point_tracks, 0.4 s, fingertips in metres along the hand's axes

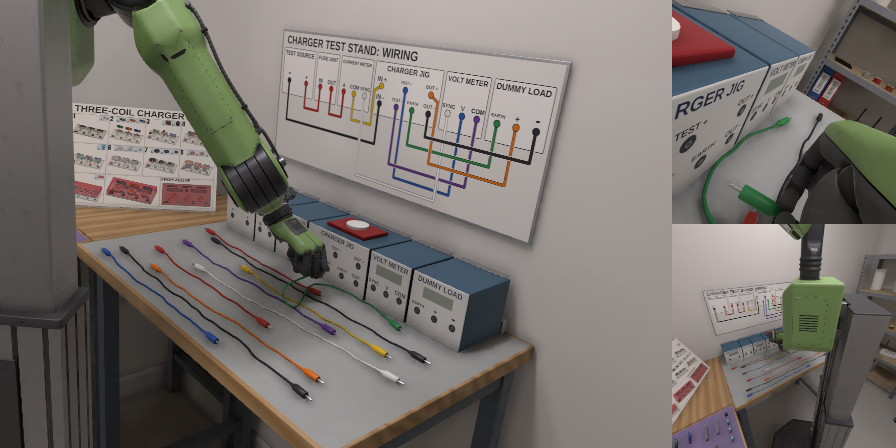R -53 117 1236, 8 94 33, 77 15 -62, 0, tips 17 36 105, 19 50 108, 7 45 63, -10 43 56. Base. Camera 536, 11 -95 -31
0: (304.3, 224.9, 1.196)
1: (306.3, 277.5, 1.242)
2: (313.4, 279.5, 1.229)
3 thumb: (0.017, 0.036, 0.105)
4 index: (0.019, 0.050, 0.108)
5 middle: (0.007, 0.045, 0.063)
6 ring: (-0.010, 0.043, 0.056)
base: (0.000, 0.000, 0.000)

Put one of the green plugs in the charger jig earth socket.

0: (314.5, 231.2, 1.217)
1: (317.1, 283.8, 1.258)
2: (323.7, 285.8, 1.244)
3 thumb: (0.018, 0.042, 0.102)
4 index: (0.021, 0.042, 0.103)
5 middle: (0.007, 0.044, 0.063)
